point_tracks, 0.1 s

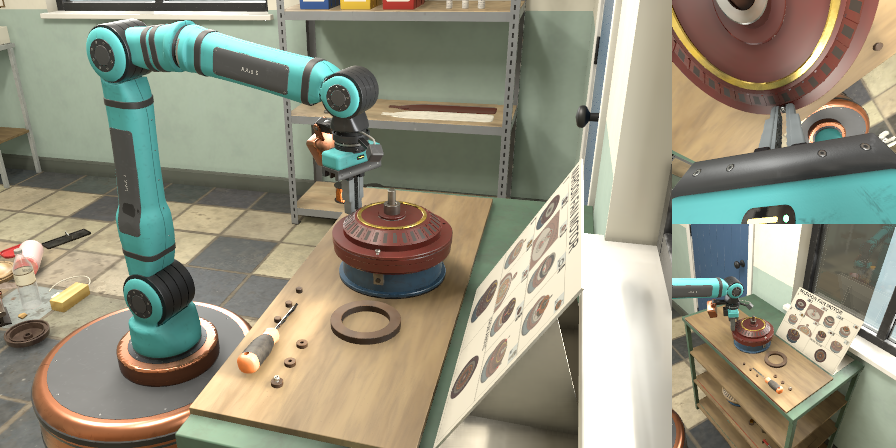R 33 -33 1289, 4 91 41, -75 30 -59, 8. Base. Camera 620, -4 -91 -41
0: (350.5, 146.4, 1.239)
1: (357.4, 203.7, 1.297)
2: (346.9, 207.8, 1.281)
base: (0.000, 0.000, 0.000)

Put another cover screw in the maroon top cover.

0: (350.6, 145.5, 1.239)
1: (358.7, 202.4, 1.299)
2: (345.8, 207.4, 1.278)
